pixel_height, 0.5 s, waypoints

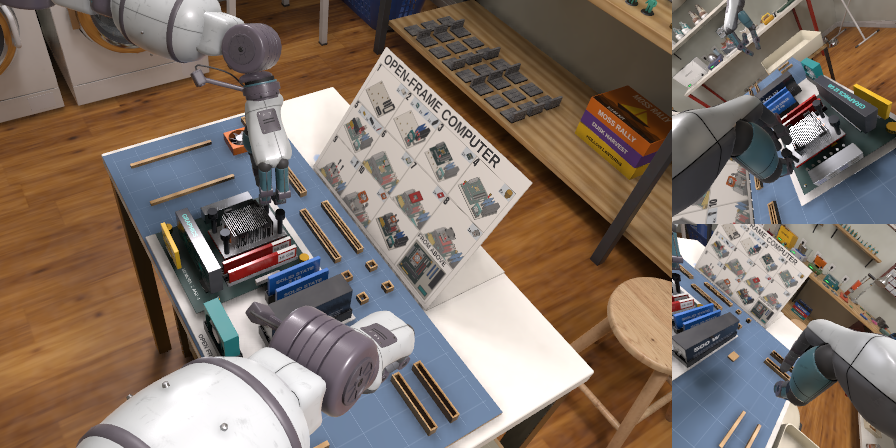R 99 744 385, 0 100 1, 73 0 68, 8, tips 21 38 153, 23 79 155, 8 55 93. L -66 816 805, 0 100 1, -43 -1 90, 23, tips 22 -37 153, 34 -80 155, 9 -80 154. Camera 926, 6 75 66, 100 -8 0

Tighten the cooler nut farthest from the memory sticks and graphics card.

R365378182500500500499t500500500i499500500m500500500 L264186111500459500501t500500500i500500500m499500500
